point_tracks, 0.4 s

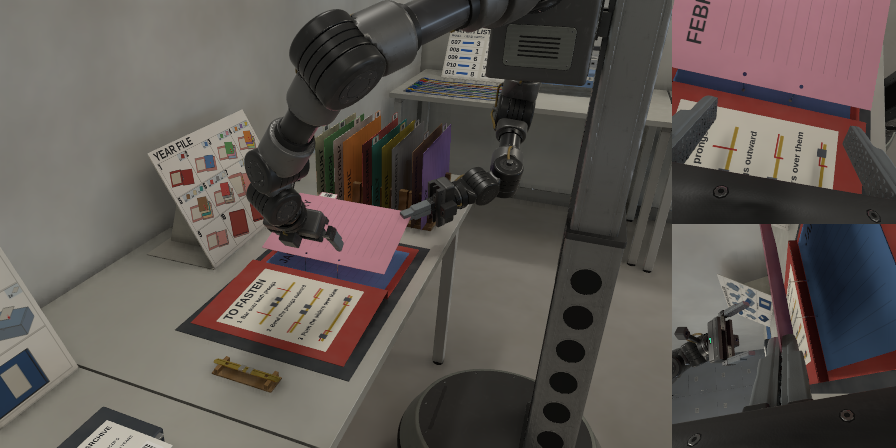R 165 -20 1390, -90 35 -27, 10 75 65, 0. L -50 31 1198, 27 36 89, 92 18 -35, 110. Base. Camera 690, 1 -90 -43
0: (448.2, 197.5, 1.423)
1: (405.1, 211.4, 1.384)
2: (405.3, 217.9, 1.397)
10: (290.5, 216.3, 1.091)
11: (340.1, 244.4, 1.175)
12: (282.2, 232.5, 1.221)
base: (0.000, 0.000, 0.000)

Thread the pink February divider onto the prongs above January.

0: (447.2, 200.4, 1.426)
1: (403.9, 213.8, 1.387)
2: (404.1, 220.3, 1.401)
10: (290.5, 216.2, 1.091)
11: (340.1, 244.4, 1.175)
12: (282.2, 232.5, 1.221)
